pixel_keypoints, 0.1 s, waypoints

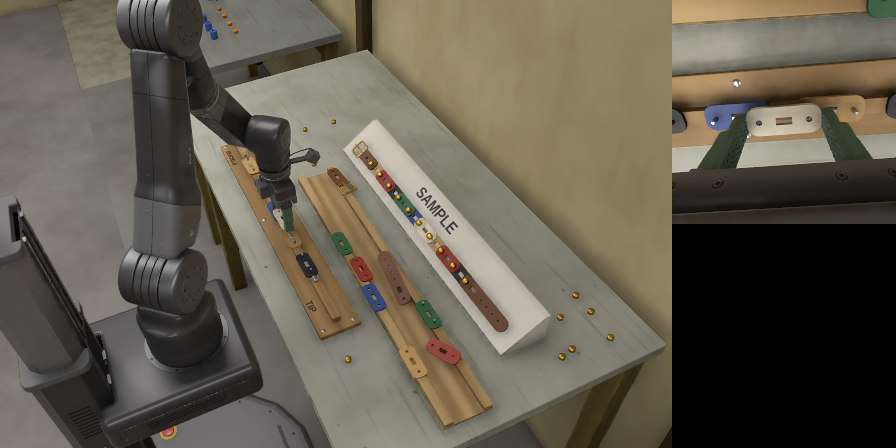R -123 -21 1411, 5 71 70, 42 62 -66, 71. Base. Camera 1020, -5 -71 -70

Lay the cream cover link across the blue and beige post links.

R440429504440473502453505506 B500500500
